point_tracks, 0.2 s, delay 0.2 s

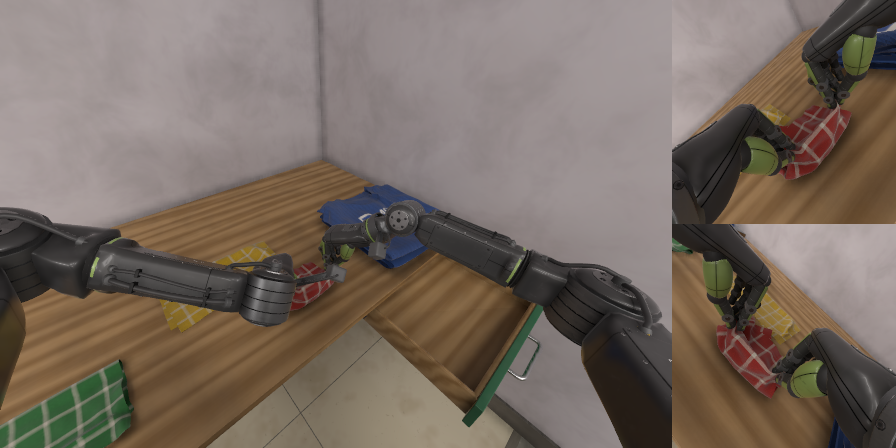R -12 100 622, -25 77 58, -88 -44 20, 0, tips 13 44 124, 22 51 126, 3 53 124, -13 47 122, -28 49 109. L -101 141 565, 3 64 77, 28 73 -62, 0, tips 15 -40 125, 22 -51 126, 4 -48 126, -13 -47 121, -27 -49 109. Base. Head 0 36. Camera 1295, 0 -81 -59
0: (343.4, 226.4, 0.552)
1: (333.5, 266.5, 0.620)
2: (326.3, 262.6, 0.624)
3: (0.013, 0.044, 0.124)
4: (0.022, 0.051, 0.126)
5: (0.003, 0.053, 0.124)
6: (-0.013, 0.047, 0.122)
7: (-0.028, 0.049, 0.109)
10: (278.2, 258.3, 0.473)
11: (290.0, 291.5, 0.559)
12: (288.5, 283.4, 0.571)
13: (0.015, -0.040, 0.125)
14: (0.022, -0.051, 0.126)
15: (0.004, -0.048, 0.126)
16: (-0.013, -0.047, 0.121)
17: (-0.027, -0.049, 0.109)
base: (0.000, 0.000, 0.000)
head: (0.000, 0.628)

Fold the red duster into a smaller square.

0: (353.6, 242.8, 0.544)
1: (344.1, 282.4, 0.610)
2: (336.4, 278.4, 0.614)
3: (0.021, 0.082, 0.100)
4: (0.018, 0.025, 0.113)
5: (0.005, 0.044, 0.120)
6: (-0.013, 0.048, 0.122)
7: (-0.028, 0.050, 0.109)
10: (290.5, 277.5, 0.466)
11: (300.8, 309.7, 0.550)
12: (299.0, 301.2, 0.563)
13: (0.021, -0.081, 0.100)
14: (0.018, -0.025, 0.112)
15: (0.005, -0.036, 0.118)
head: (0.000, 0.630)
